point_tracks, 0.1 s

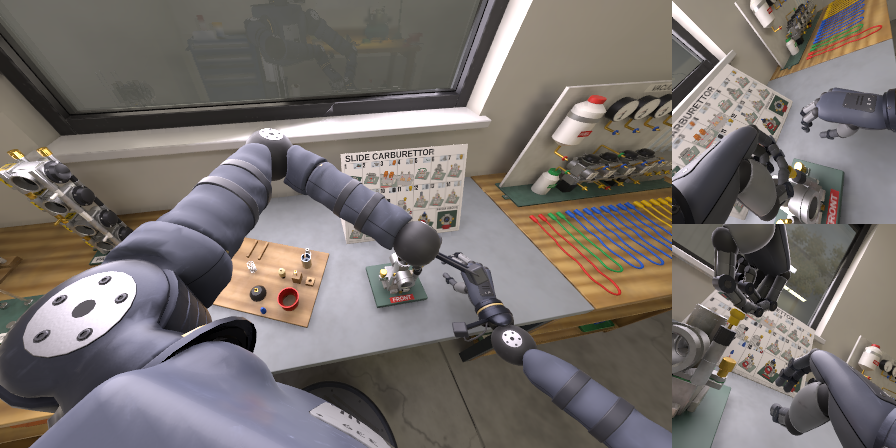R 317 128 638, -16 -5 99, 5 -100 -4, 23, tips 15 28 124, 24 66 125, 6 66 126, -10 40 66, -21 39 60. L 212 98 565, 3 64 77, -60 63 -50, 0, tips 17 -40 106, 20 -51 108, 6 -44 69, -10 -41 62, -21 -40 56. Base. Head 32 48. Camera 633, 0 -67 -74
0: (480.1, 280.9, 0.520)
1: (445.8, 275.6, 0.639)
2: (446.9, 260.6, 0.637)
3: (0.015, 0.028, 0.124)
4: (0.024, 0.066, 0.125)
5: (0.006, 0.066, 0.126)
6: (-0.010, 0.040, 0.066)
7: (-0.021, 0.039, 0.060)
10: (433.9, 232.8, 0.473)
11: (417.6, 264.6, 0.560)
12: (420.8, 258.9, 0.570)
13: (0.017, -0.040, 0.106)
14: (0.020, -0.051, 0.108)
15: (0.006, -0.044, 0.069)
16: (-0.010, -0.041, 0.062)
17: (-0.021, -0.040, 0.056)
base: (0.000, 0.000, 0.000)
head: (0.566, 0.838)

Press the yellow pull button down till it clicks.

0: (480.0, 280.9, 0.520)
1: (445.8, 275.5, 0.639)
2: (446.9, 260.6, 0.637)
3: (0.014, 0.028, 0.124)
4: (0.023, 0.066, 0.125)
5: (0.005, 0.066, 0.126)
7: (-0.022, 0.039, 0.060)
10: (433.2, 234.5, 0.476)
11: (417.1, 265.9, 0.563)
12: (420.4, 260.1, 0.573)
13: (0.018, -0.042, 0.105)
14: (0.020, -0.048, 0.107)
15: (0.006, -0.043, 0.069)
16: (-0.011, -0.041, 0.061)
17: (-0.021, -0.040, 0.055)
